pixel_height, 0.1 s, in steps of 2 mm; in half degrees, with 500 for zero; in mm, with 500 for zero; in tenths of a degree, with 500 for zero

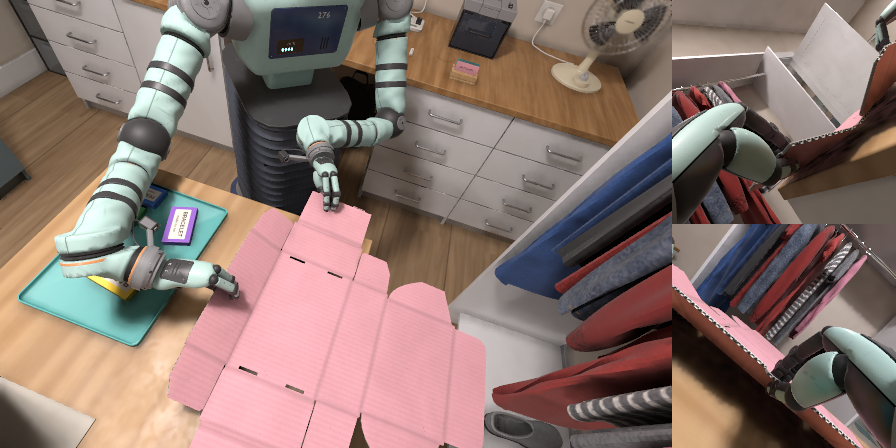R -100 546 243, 55 84 0, 82 -54 -19, 0, tips 13 32 103, 18 43 104, 5 45 105. L 62 568 458, 15 60 -79, -26 79 55, 0, tips 11 -33 103, 17 -43 104, 3 -47 104. Base. Camera 1439, 11 80 59, 99 -14 0

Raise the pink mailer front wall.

R232292445506501518500t503528485i498481489m499488493 L325208432499500495500t508471484i499518490m501511495 B500500500
